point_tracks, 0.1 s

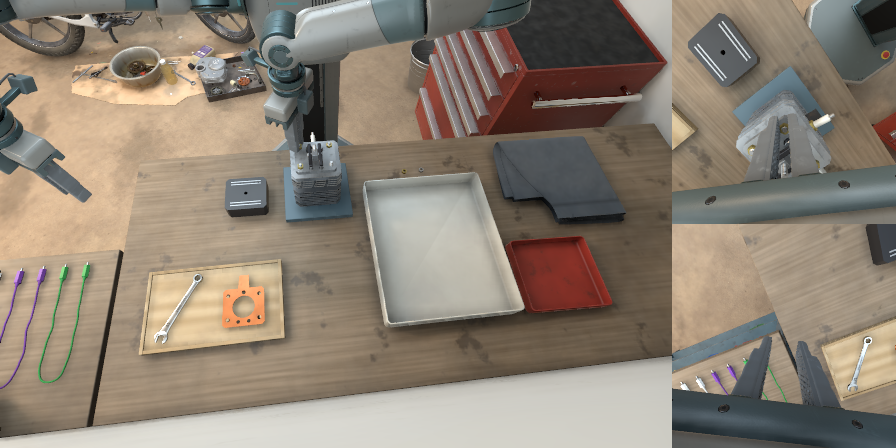R -526 -67 673, -2 44 90, 91 38 -16, 33. L -94 -191 791, -2 44 90, 38 -83 41, 12. Base. Camera 813, 2 -44 -90
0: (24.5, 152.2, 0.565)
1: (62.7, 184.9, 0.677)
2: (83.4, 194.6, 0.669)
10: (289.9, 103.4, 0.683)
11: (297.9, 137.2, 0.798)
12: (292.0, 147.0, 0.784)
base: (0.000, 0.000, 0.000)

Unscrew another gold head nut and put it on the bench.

0: (24.6, 152.4, 0.565)
1: (62.7, 185.1, 0.677)
2: (83.4, 194.8, 0.669)
10: (289.8, 105.4, 0.681)
11: (294.1, 140.6, 0.793)
12: (295.9, 147.2, 0.784)
